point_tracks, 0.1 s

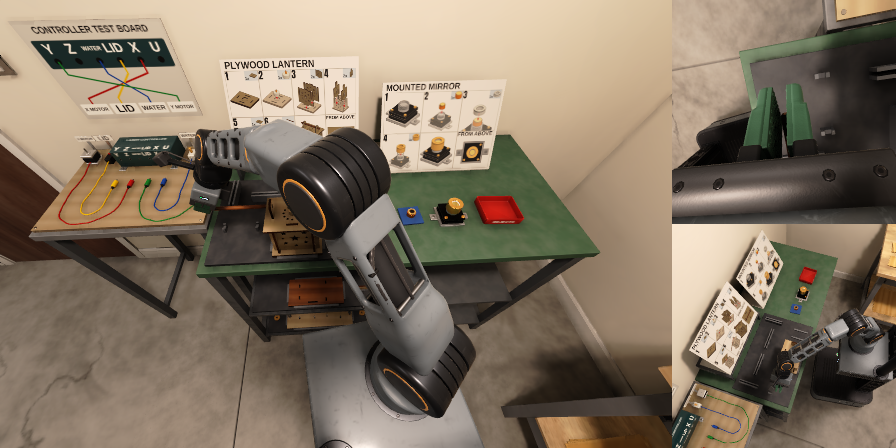R -326 -47 645, -50 54 68, -6 -80 60, 9. Camera 679, 0 -60 -80
0: (211.2, 171.2, 0.564)
1: (201.3, 208.6, 0.637)
2: (204.1, 199.7, 0.654)

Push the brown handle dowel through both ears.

0: (212.6, 171.2, 0.564)
1: (202.9, 207.3, 0.639)
2: (204.9, 201.0, 0.652)
